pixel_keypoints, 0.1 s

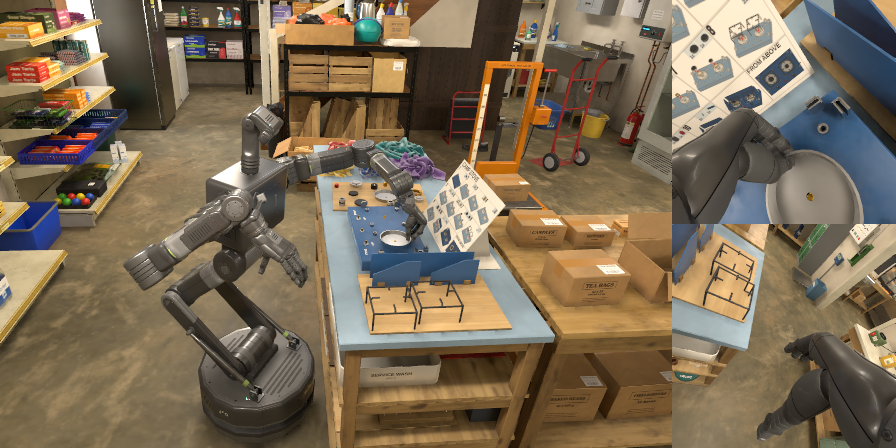R -142 132 1225, -3 87 49, 97 15 -21, 96, tips 15 -12 123, 21 106 124, 4 106 125, -13 107 122, -28 104 102. L 277 51 1742, -28 86 43, -96 -22 -20, 0, tips 16 -42 124, 21 -53 126, 4 -53 125, -12 -48 121, -28 -50 109. Base. Camera 962, 3 -87 -49

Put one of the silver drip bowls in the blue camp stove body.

R444515500 L584478501569519501576522502t502468483i497525487m501507496r501503499l500500500 B500500500
